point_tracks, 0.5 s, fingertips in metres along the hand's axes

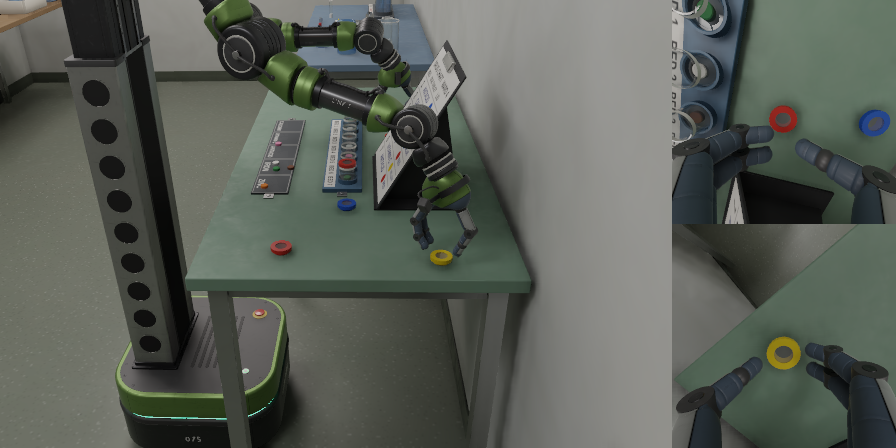R 203 38 1172, 2 87 49, -82 -27 50, 46, tips 0 -32 145, 12 31 147, -12 31 147. L 160 -301 1709, 2 87 49, 99 -10 14, 21, tips 0 20 131, 12 -18 132, -12 -18 132. Base. Camera 655, -2 -87 -49
0: (445.6, 186.6, 1.113)
1: (457.1, 248.0, 1.155)
2: (425.6, 238.1, 1.189)
3 thumb: (0.000, -0.032, 0.145)
4 index: (0.012, 0.031, 0.147)
5 middle: (-0.012, 0.031, 0.147)
10: (393.5, 72.6, 1.650)
11: (399.5, 114.6, 1.711)
12: (385.3, 115.8, 1.706)
13 thumb: (0.000, 0.020, 0.131)
14 index: (0.012, -0.018, 0.132)
15 middle: (-0.012, -0.018, 0.132)
base: (0.000, 0.000, 0.000)

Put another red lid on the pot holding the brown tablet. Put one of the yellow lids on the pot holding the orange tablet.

0: (445.6, 186.6, 1.113)
1: (457.2, 248.0, 1.155)
2: (425.5, 238.1, 1.189)
5 middle: (-0.012, 0.032, 0.147)
10: (393.4, 72.5, 1.650)
11: (417.6, 113.2, 1.719)
12: (366.8, 117.2, 1.699)
13 thumb: (0.000, 0.075, 0.145)
14 index: (0.012, -0.073, 0.147)
15 middle: (-0.012, -0.073, 0.147)
